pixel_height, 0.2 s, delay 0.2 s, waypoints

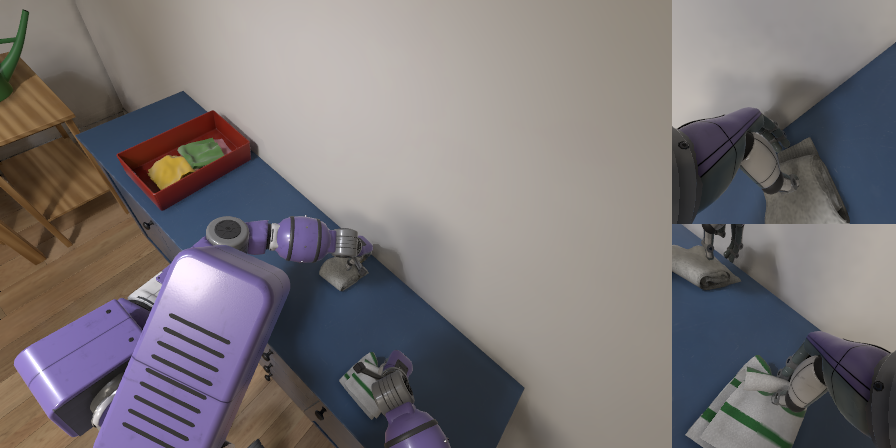R 285 940 140, -7 99 -8, 67 11 74, 5, tips 15 27 125, 22 48 125, 7 47 125, -10 43 56. L 218 944 465, -7 100 -7, -73 -10 -68, 44, tips 15 -17 124, 24 -76 126, 6 -76 125, -10 -41 66. Base. Camera 1000, 14 83 53, 99 -16 0

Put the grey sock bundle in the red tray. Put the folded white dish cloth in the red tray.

R382371061499500501495t503527491i498487494m498490494r500499501 L350263061504498495501t500501500i500499500m500499500r500500500 B500501500
